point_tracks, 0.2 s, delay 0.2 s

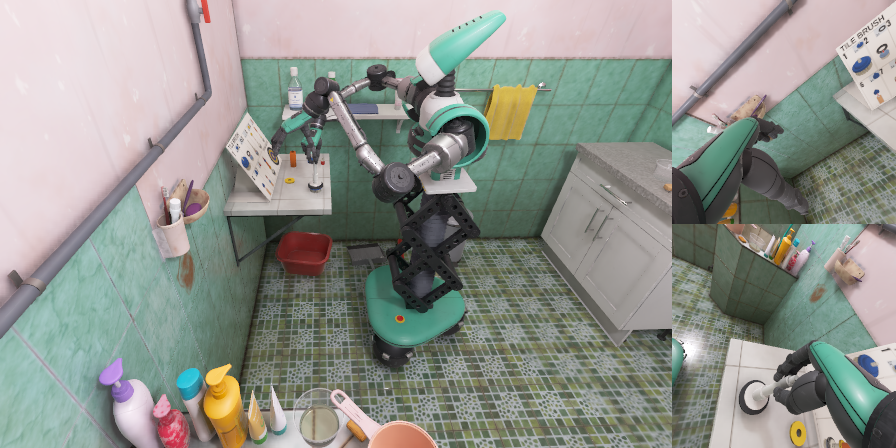R -93 -284 1546, 2 82 57, -43 53 -74, 7, tips 15 35 124, 24 54 125, 6 59 125, -10 43 56, -22 41 51. L -131 -238 1108, 0 81 59, 100 -1 2, 96, tips 15 12 123, 21 -106 124, 4 -106 125, -13 -107 122, -28 -104 102. Base. Camera 1660, 1 -81 -59
0: (312.7, 133.5, 1.477)
1: (315.7, 158.3, 1.556)
2: (312.9, 160.7, 1.536)
3: (0.015, 0.035, 0.124)
4: (0.024, 0.054, 0.125)
5: (0.006, 0.059, 0.125)
6: (-0.010, 0.043, 0.056)
7: (-0.022, 0.041, 0.051)
10: (291.6, 111.4, 1.037)
11: (312.4, 148.7, 1.109)
12: (276.1, 148.9, 1.107)
13: (0.015, 0.012, 0.123)
14: (0.021, -0.106, 0.124)
15: (0.004, -0.106, 0.125)
16: (-0.013, -0.107, 0.122)
17: (-0.028, -0.104, 0.102)
base: (0.000, 0.000, 0.000)

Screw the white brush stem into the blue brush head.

0: (313.4, 133.6, 1.477)
1: (316.2, 159.2, 1.549)
2: (312.3, 160.2, 1.540)
3: (0.017, 0.044, 0.121)
4: (0.023, 0.052, 0.125)
5: (0.006, 0.054, 0.123)
6: (-0.011, 0.043, 0.056)
7: (-0.021, 0.041, 0.051)
10: (291.3, 111.6, 1.037)
11: (312.2, 148.8, 1.109)
12: (275.9, 149.1, 1.106)
